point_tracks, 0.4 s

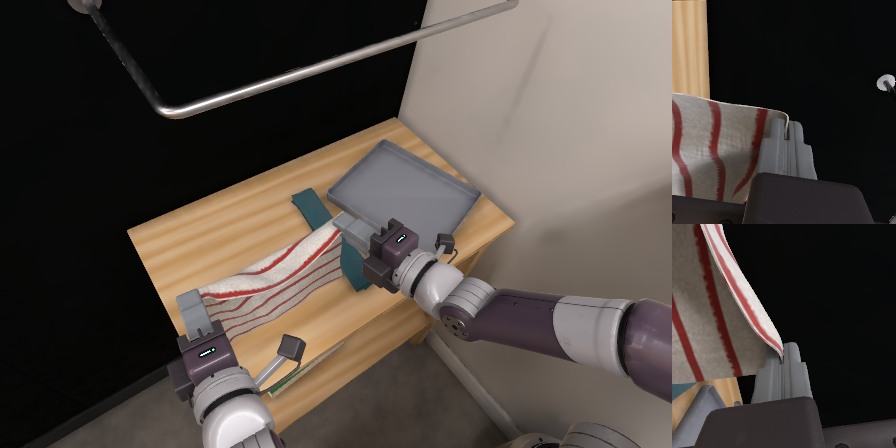R 13 1 631, -71 -49 51, -4 -69 -72, 2. L -189 103 527, -50 -61 61, 0 -70 -71, 2. Base. Camera 785, 8 -59 -80
0: (404.7, 265.0, 0.570)
1: (343.2, 228.3, 0.638)
2: (342.9, 218.5, 0.623)
10: (219.6, 381.4, 0.453)
11: (187.6, 297.7, 0.519)
12: (191.9, 307.2, 0.535)
base: (0.000, 0.000, 0.000)

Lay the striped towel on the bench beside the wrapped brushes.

0: (397.0, 262.5, 0.588)
1: (338.7, 227.1, 0.658)
2: (338.2, 218.3, 0.643)
10: (214.5, 374.1, 0.471)
11: (184.4, 295.8, 0.539)
12: (188.4, 304.5, 0.553)
